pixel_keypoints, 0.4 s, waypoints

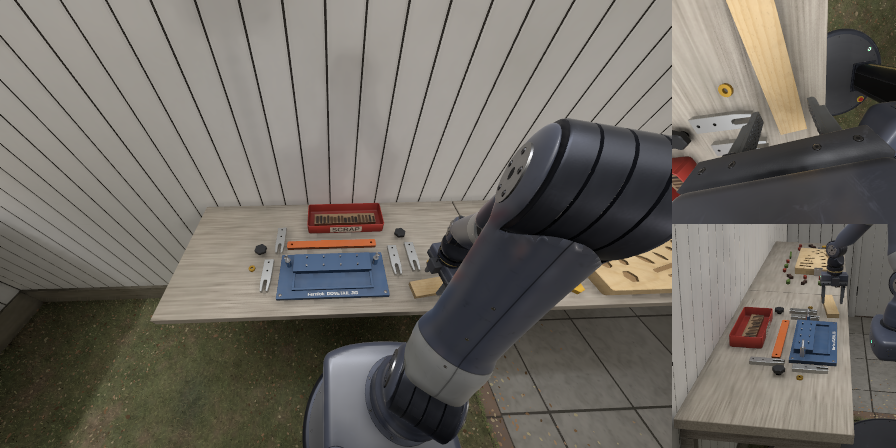R 298 169 676, 1 66 75, 18 74 -65, 66. Base. Camera 673, 0 -67 -75

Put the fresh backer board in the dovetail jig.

R607558537588571531600608533
